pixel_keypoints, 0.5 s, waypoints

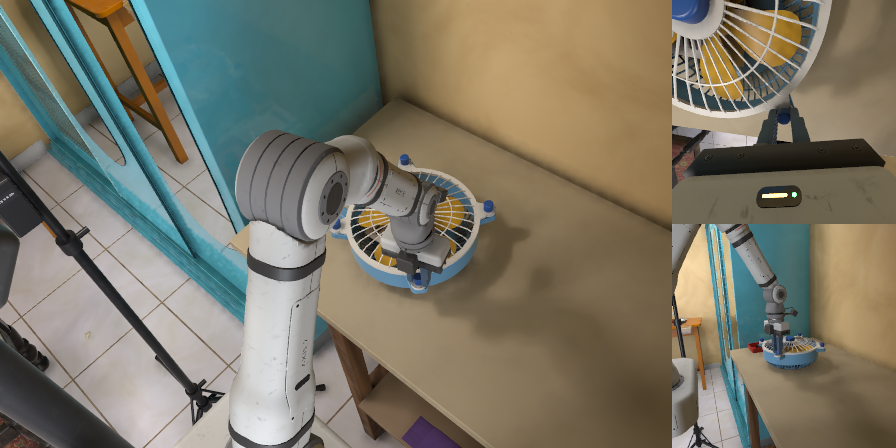R 152 97 1157, 16 60 78, 87 29 -40, 18. Camera 1095, -16 -61 -78

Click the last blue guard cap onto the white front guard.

R577526514577579510586585516
